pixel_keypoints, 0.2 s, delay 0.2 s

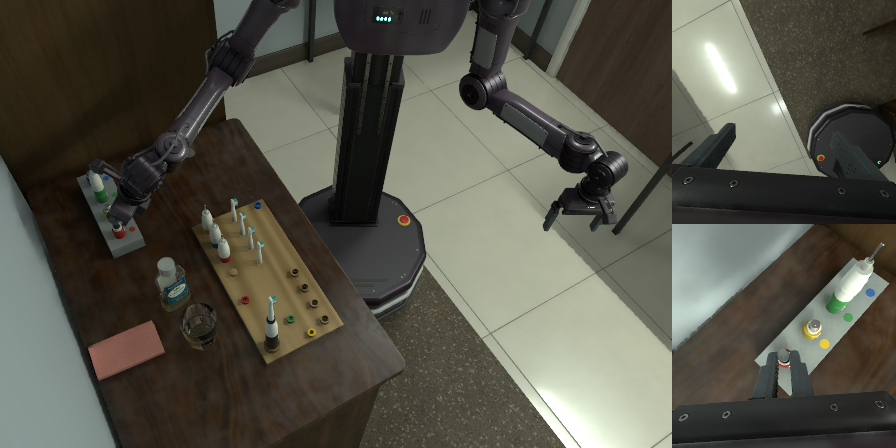R -513 -18 1393, -55 41 73, 19 -79 58, 13. L 579 4 1476, -7 59 81, -100 -1 -8, 110. Base. Camera 1256, 7 -59 -80

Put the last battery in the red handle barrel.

R297459509281497511284488506 L752456500706501500757501500 B500500500
